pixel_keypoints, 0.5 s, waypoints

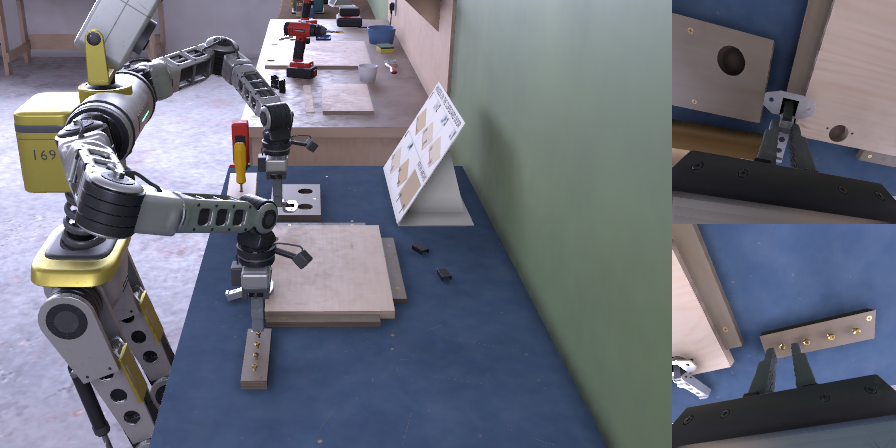R -140 175 1463, -1 92 39, 2 39 -92, 22. L -141 -59 1955, -1 92 40, 3 40 -92, 15. Base. Camera 1647, 1 -92 -40

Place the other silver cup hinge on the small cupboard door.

R421553500 L422402477424476481425471474 B500500500
